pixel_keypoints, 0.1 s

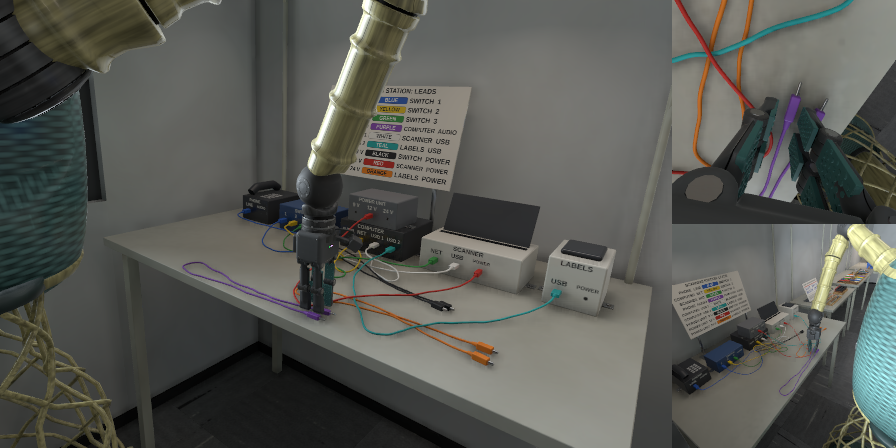R -39 150 865, -4 96 28, -46 23 -86, 24. Base. Camera 1188, 4 -96 -27

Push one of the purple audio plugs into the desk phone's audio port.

R481531502485609502474622503
